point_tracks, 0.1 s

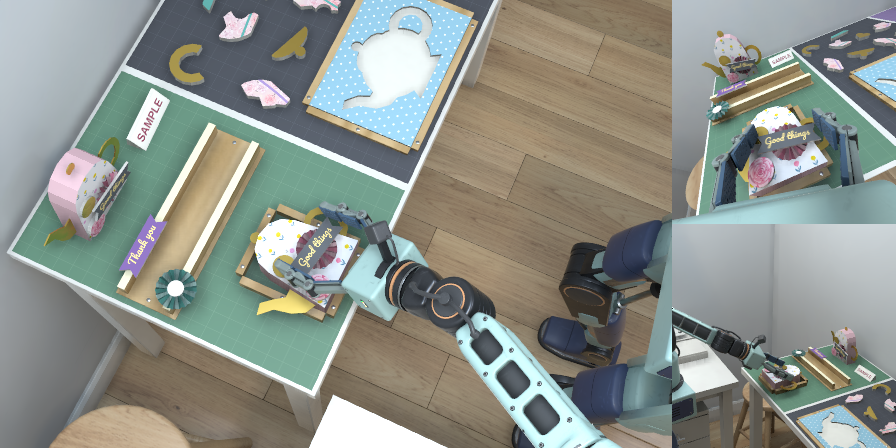R -38 23 1245, -68 -29 68, 59 -77 26, 95. Camera 1251, 0 -33 -94
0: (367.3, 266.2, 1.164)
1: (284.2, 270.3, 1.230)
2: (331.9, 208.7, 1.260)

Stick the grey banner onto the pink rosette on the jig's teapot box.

0: (367.2, 266.2, 1.164)
1: (281.0, 274.4, 1.228)
2: (335.0, 204.7, 1.262)
